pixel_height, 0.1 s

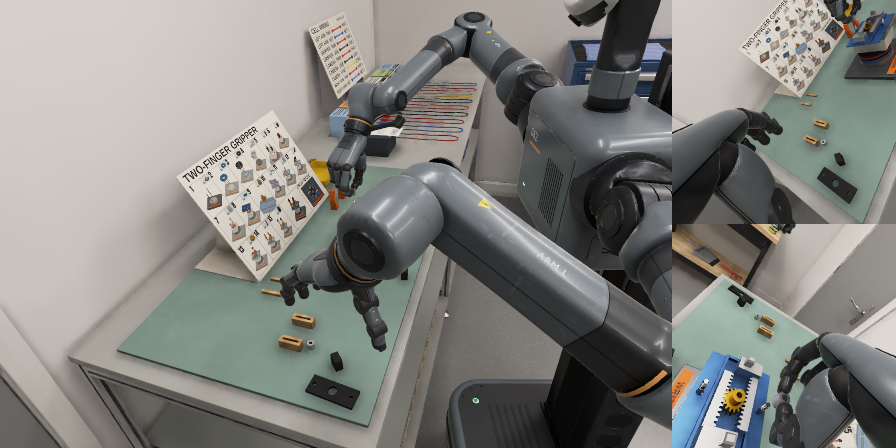R -10 494 868, -4 100 -6, -58 -8 -81, 2, tips 17 32 107, 25 56 109, 6 45 64, -13 42 57. L -29 408 398, 0 100 0, 65 0 -76, 96, tips 17 22 117, 30 -115 118, 6 -116 119, -19 -116 116. Base. Camera 660, -5 55 83, 100 9 0

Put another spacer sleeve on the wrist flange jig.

R350196157500500500498t501506498i500494497m500500500r500499501 L341313252t500500500i500500500m500500500r500500500 B500500500
